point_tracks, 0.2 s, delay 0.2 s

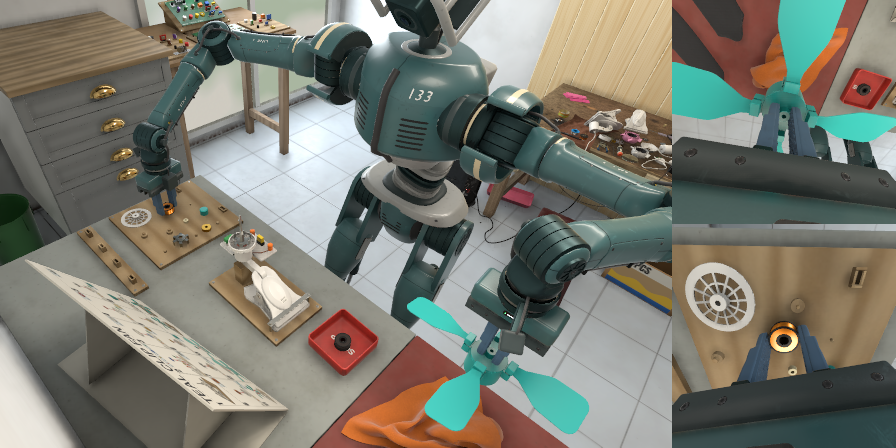R -454 -48 1175, -7 75 66, 47 -56 68, 34. L 225 182 631, -8 74 67, -74 -49 46, 13. Base. Camera 1615, 7 -74 -67
0: (157.0, 167.9, 1.096)
1: (158.1, 210.6, 1.157)
2: (173.1, 199.9, 1.194)
10: (521.4, 297.3, 0.550)
11: (481.0, 342.3, 0.638)
12: (501.7, 356.6, 0.623)
base: (0.000, 0.000, 0.000)

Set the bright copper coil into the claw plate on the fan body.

0: (154.9, 145.0, 1.037)
1: (162.0, 188.1, 1.108)
2: (166.7, 183.8, 1.123)
10: (521.6, 297.0, 0.550)
11: (485.1, 344.8, 0.635)
12: (497.7, 353.5, 0.626)
